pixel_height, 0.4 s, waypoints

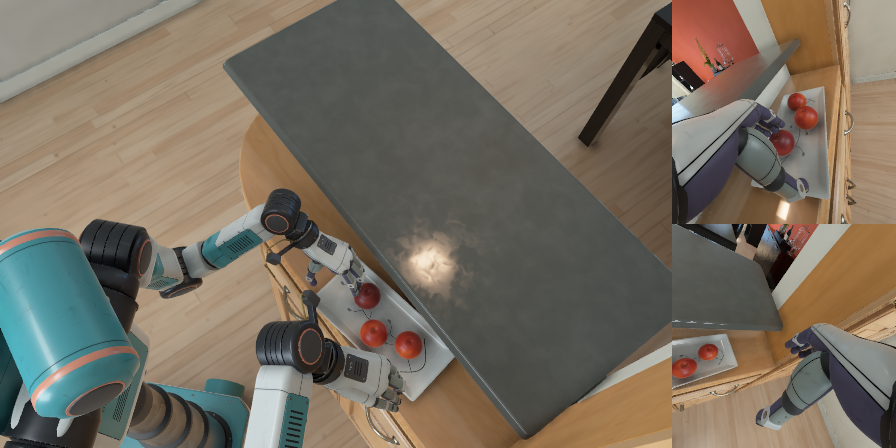R 40 1021 209, 0 100 0, 99 0 -16, 93, tips 15 -10 122, 21 103 119, 4 105 123, -13 105 119, -28 101 98. L -9 1273 459, 6 95 -29, -96 14 26, 83, tips 15 2 122, 21 -96 121, 4 -96 123, -12 -97 120, -28 -96 102. Camera 1374, 0 90 43, 100 1 0

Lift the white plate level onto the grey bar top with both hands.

R363377354 L316279081474462524501t500500500i500500500m500500500r500500500l500500500
